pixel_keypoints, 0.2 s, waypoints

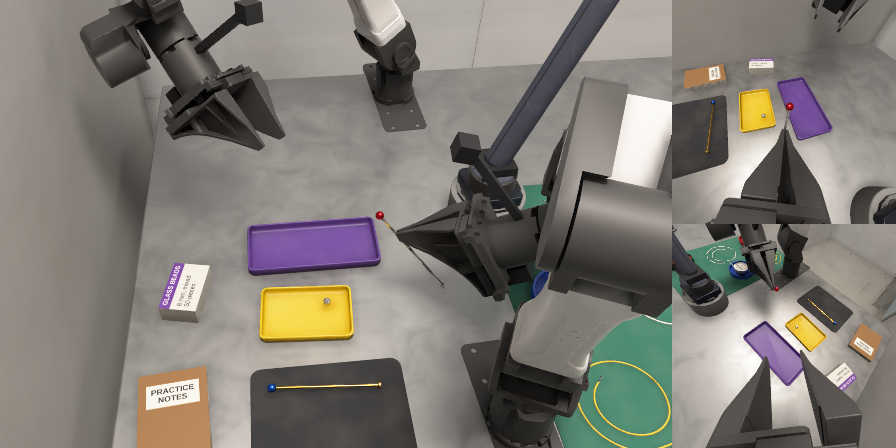R -82 -106 757, 53 84 9, -49 40 -77, 40. L 81 11 727, -81 26 52, 30 -59 75, 2. Camera 635, 0 -69 -72

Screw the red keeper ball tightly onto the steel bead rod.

R363223521429345519400361516 L670471501572506498568519502
